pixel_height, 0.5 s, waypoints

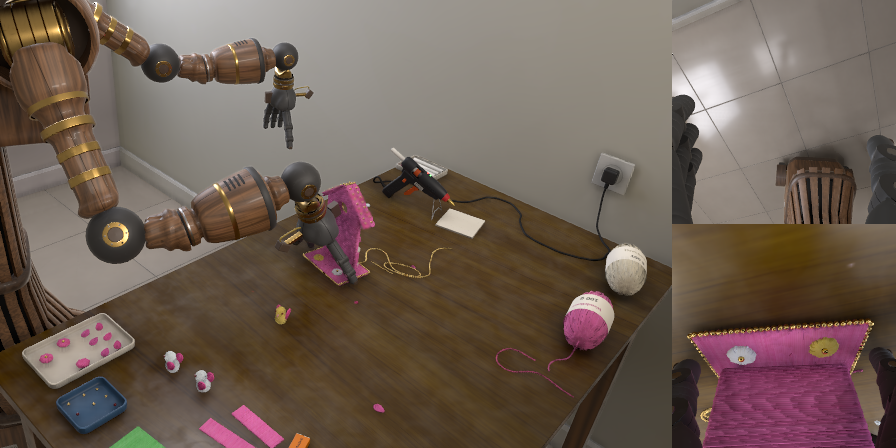R 60 791 1125, 32 91 25, -61 -1 79, 126, tips 0 -76 145, 23 98 134, 0 74 147, -23 101 131. L -92 800 1771, 0 100 0, 40 0 -92, 126, tips 0 76 145, 23 -74 147, 0 -74 147, -23 -74 147. Camera 814, 5 53 85, 100 -9 0

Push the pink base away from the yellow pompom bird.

R327258019500501500500t500500500i500505495m500499500r500503497 L280132013
